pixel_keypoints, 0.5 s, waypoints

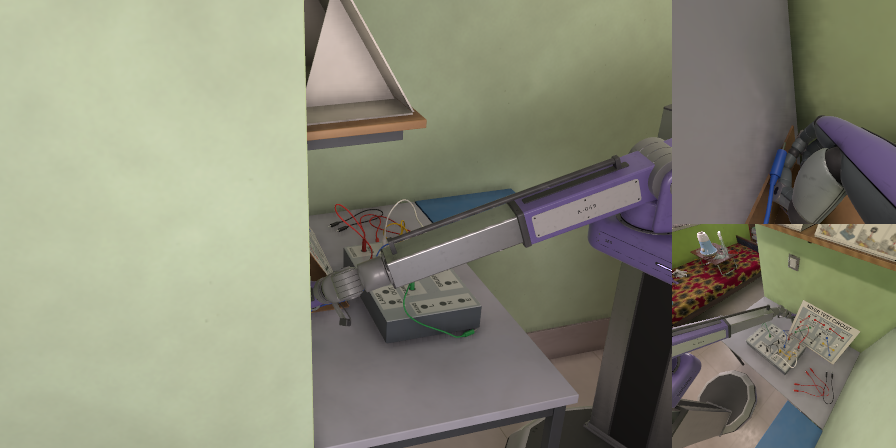R -93 220 1984, -7 24 97, -98 14 -11, 0, tips 17 40 103, 20 52 101, 7 33 78, -8 29 71, -17 31 63. Base. Camera 1928, 0 -88 -47

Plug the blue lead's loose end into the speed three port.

R474629480475637481468638481t503517489i503487490m500500497r500499497l501500498 B500500500
